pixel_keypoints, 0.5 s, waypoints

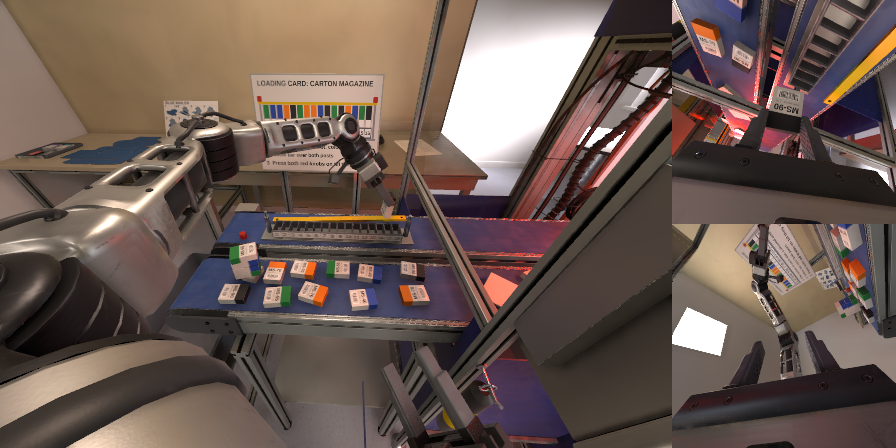R 90 182 282, -41 -74 53, -47 67 58, 57. L 137 -71 602, 59 69 43, -4 -50 87, 43. Base. Head 36 38. Camera 1371, 0 -79 -61

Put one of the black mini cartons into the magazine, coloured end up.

R640887501 L534425562560461542562475565 B500500500 E500500
